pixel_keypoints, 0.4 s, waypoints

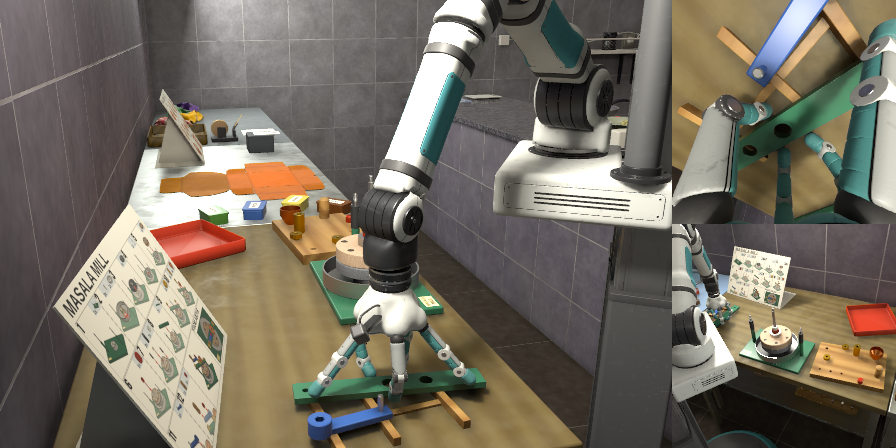R 78 228 933, 1 95 30, -14 -29 95, 56, tips 0 -36 146, 113 -37 129, 21 29 147, -21 29 147, -110 -36 132. Base. Camera 1375, -1 -95 -30

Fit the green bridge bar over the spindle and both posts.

R552622501556751507546717496t500507500i500500500m496495500r504494500l497499496 B500500500
